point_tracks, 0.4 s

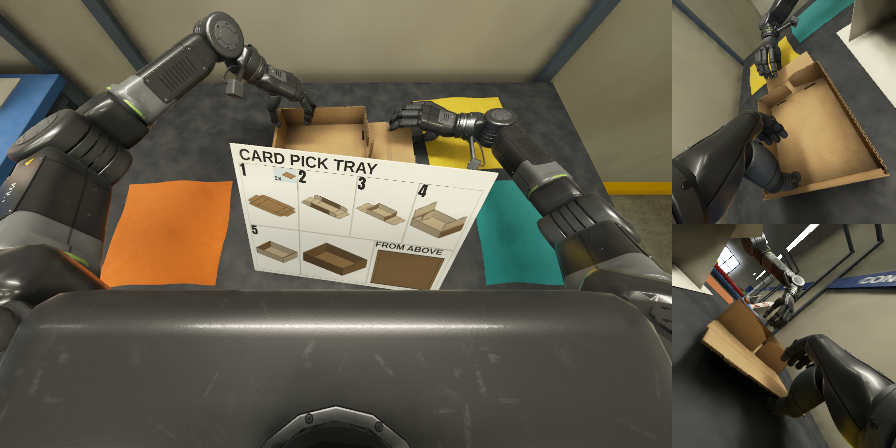R 180 -251 672, -63 -2 78, -74 -29 -60, 60, tips 15 9 124, 21 84 125, 4 84 125, -13 85 122, -28 87 109. L -112 -267 627, -1 38 92, -99 15 -7, 57, tips 15 -11 124, 21 -83 125, 4 -83 125, -12 -86 122, -27 -83 111. Base. Head 0 66. Camera 574, 0 -39 -92
0: (442.1, 118.9, 0.578)
1: (408.2, 139.7, 0.696)
2: (391.4, 124.8, 0.648)
3: (0.015, 0.009, 0.124)
4: (0.021, 0.084, 0.125)
5: (0.004, 0.084, 0.125)
6: (-0.013, 0.085, 0.122)
7: (-0.028, 0.087, 0.109)
10: (283.0, 76.2, 0.516)
11: (276.7, 121.6, 0.624)
12: (306.5, 118.2, 0.630)
13: (0.015, -0.011, 0.124)
14: (0.021, -0.083, 0.125)
15: (0.004, -0.083, 0.125)
16: (-0.012, -0.086, 0.122)
17: (-0.027, -0.083, 0.111)
base: (0.000, 0.000, 0.000)
head: (0.001, 1.152)

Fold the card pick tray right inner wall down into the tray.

0: (442.1, 118.8, 0.578)
1: (408.2, 139.7, 0.696)
2: (391.4, 124.7, 0.648)
10: (292.2, 88.4, 0.528)
11: (286.8, 131.5, 0.636)
12: (311.7, 127.2, 0.642)
13: (0.015, -0.013, 0.124)
14: (0.021, -0.079, 0.125)
15: (0.004, -0.079, 0.125)
16: (-0.012, -0.080, 0.122)
17: (-0.028, -0.087, 0.109)
